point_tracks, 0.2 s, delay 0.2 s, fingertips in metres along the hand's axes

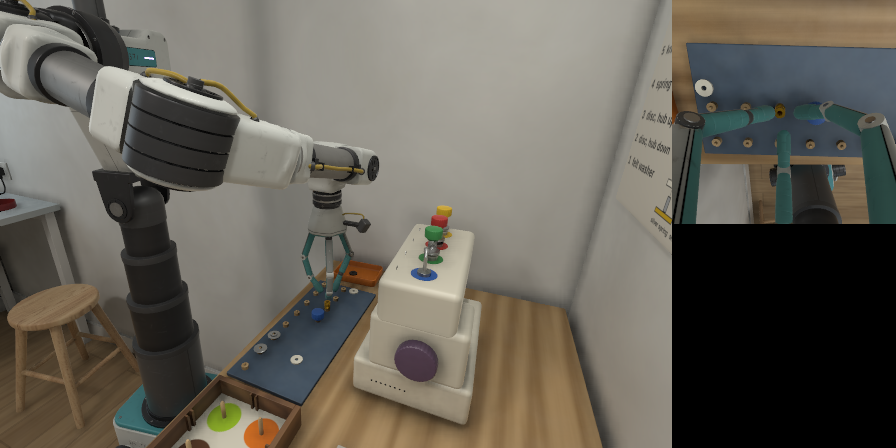R -19 149 806, 0 93 37, -81 22 -55, 23, tips 0 -18 199, 16 10 200, -15 9 200. Base. Camera 500, 1 -93 -36
0: (326.5, 240.5, 0.761)
1: (334.5, 285.8, 0.818)
2: (318.9, 291.8, 0.794)
3 thumb: (0.000, -0.018, 0.199)
4 index: (0.016, 0.010, 0.200)
5 middle: (-0.015, 0.009, 0.200)
base: (0.000, 0.000, 0.000)

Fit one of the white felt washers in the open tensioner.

0: (304.3, 264.4, 0.661)
1: (315.1, 314.4, 0.717)
2: (296.3, 322.3, 0.693)
3 thumb: (0.000, -0.017, 0.199)
5 middle: (-0.015, 0.008, 0.199)
